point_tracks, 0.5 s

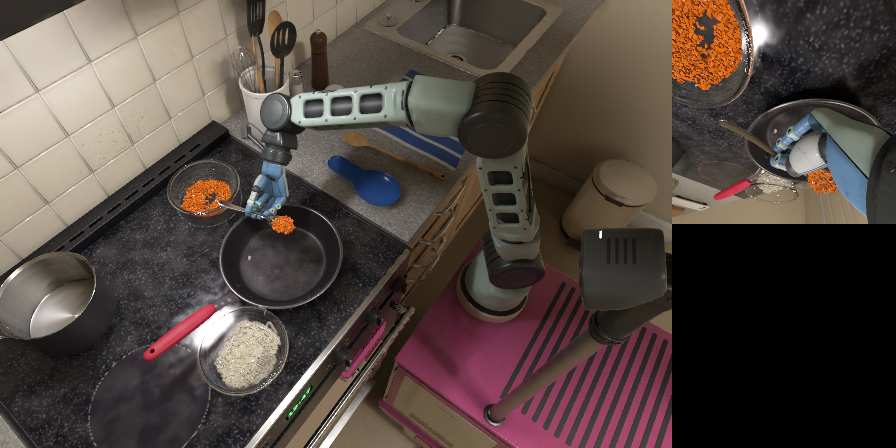R -181 -27 946, -49 79 -37, 25 53 81, 0, tips 13 32 104, 19 42 105, 4 44 105, -11 44 102, -23 41 92. Camera 857, 0 -57 -82
0: (280.3, 168.4, 0.990)
1: (248.5, 207.6, 0.938)
2: (252.4, 212.8, 0.954)
3: (0.013, 0.032, 0.104)
4: (0.019, 0.042, 0.105)
5: (0.004, 0.044, 0.105)
6: (-0.011, 0.044, 0.102)
7: (-0.023, 0.041, 0.092)

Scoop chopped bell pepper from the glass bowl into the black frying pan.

0: (279.7, 170.2, 0.966)
1: (253.2, 218.2, 0.941)
2: (256.9, 220.6, 0.960)
3: (0.015, 0.046, 0.099)
4: (0.017, 0.034, 0.102)
5: (0.004, 0.042, 0.103)
6: (-0.010, 0.042, 0.101)
